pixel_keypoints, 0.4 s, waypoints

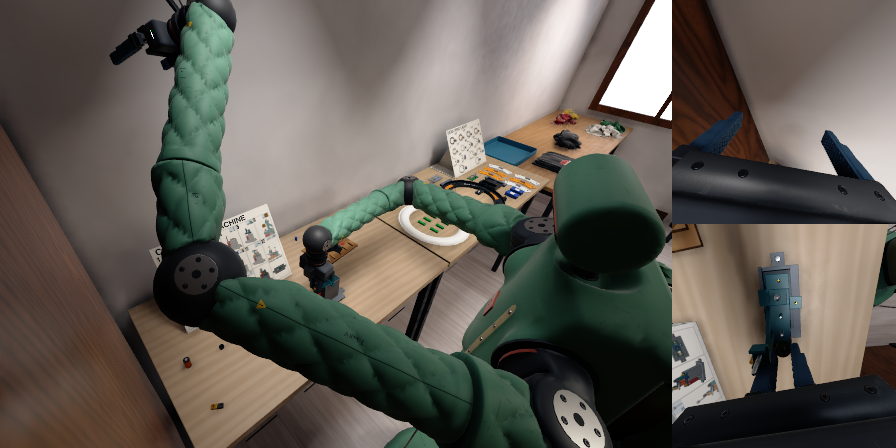R -69 213 1094, -6 80 60, 77 42 -48, 19. L -416 -352 691, -88 18 44, 36 -33 87, 110. Base. Camera 950, 6 -80 -60

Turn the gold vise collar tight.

R480553501476587500481594502 L345220500333261500279251500 B500500500
